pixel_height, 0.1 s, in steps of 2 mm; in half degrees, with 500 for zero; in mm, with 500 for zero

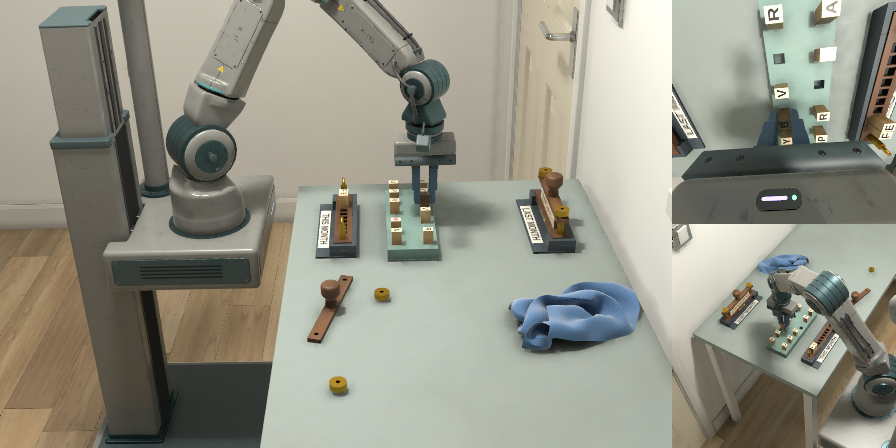R 135 753 1531, 0 100 1, -100 0 3, 17. Camera 1594, -2 47 88, 100 4 0

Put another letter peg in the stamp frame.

R419177439500500500483
